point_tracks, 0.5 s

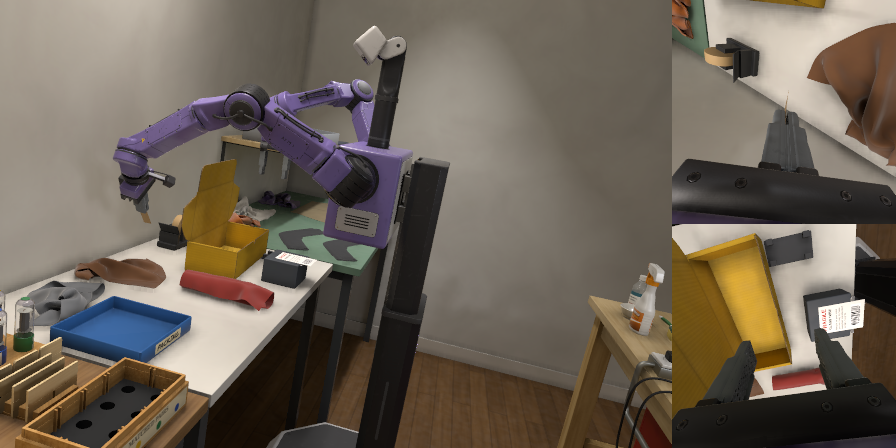R -199 -162 1683, -17 96 21, 96 21 -18, 65. L -542 -47 1489, -16 61 77, -28 72 -63, 2. Base. Camera 554, 17 -96 -22
0: (277.7, 134.0, 1.658)
1: (259.7, 169.3, 1.691)
2: (284.8, 174.5, 1.676)
10: (135.7, 176.9, 1.396)
11: (139.2, 208.7, 1.482)
12: (143.2, 203.3, 1.495)
base: (0.000, 0.000, 0.000)

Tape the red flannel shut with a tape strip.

0: (277.8, 134.0, 1.658)
1: (259.7, 169.3, 1.691)
2: (284.9, 174.5, 1.676)
10: (136.8, 187.8, 1.308)
11: (140.8, 219.7, 1.397)
12: (145.0, 213.2, 1.411)
